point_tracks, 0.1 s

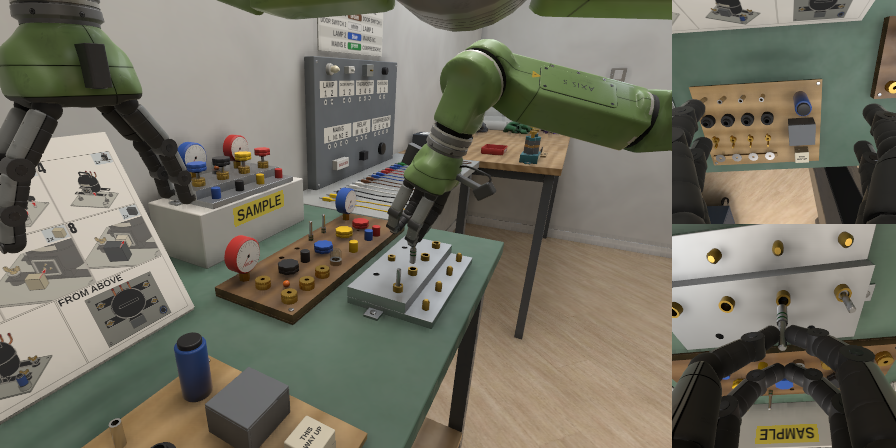R 117 12 640, -28 81 52, -58 29 -76, 2, tips 18 -10 146, 18 8 147, -18 6 145, -18 -6 145. L -214 -16 357, 1 94 35, 59 -29 76, 126, tips 18 74 147, 18 -74 147, -18 -74 147, -18 74 147. Base. Camera 323, 0 -94 -35
0: (435.7, 165.9, 0.578)
1: (408.8, 228.3, 0.649)
2: (402.7, 232.4, 0.632)
3: (0.018, -0.010, 0.146)
4: (0.018, 0.008, 0.147)
5: (-0.018, 0.006, 0.145)
6: (-0.018, -0.006, 0.145)
10: (69.7, 64.6, 0.315)
11: (173.3, 188.2, 0.412)
12: (3.6, 229.4, 0.302)
13: (0.018, 0.074, 0.147)
14: (0.018, -0.074, 0.147)
15: (-0.018, -0.074, 0.147)
16: (-0.018, 0.074, 0.147)
base: (0.000, 0.000, 0.000)

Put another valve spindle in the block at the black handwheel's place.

0: (436.4, 167.0, 0.578)
1: (409.1, 229.5, 0.648)
2: (403.7, 233.2, 0.632)
3: (0.018, -0.005, 0.144)
4: (0.018, 0.001, 0.143)
5: (-0.018, 0.001, 0.143)
6: (-0.018, 0.000, 0.143)
10: (70.2, 64.3, 0.315)
11: (173.6, 188.1, 0.412)
12: (3.9, 229.1, 0.301)
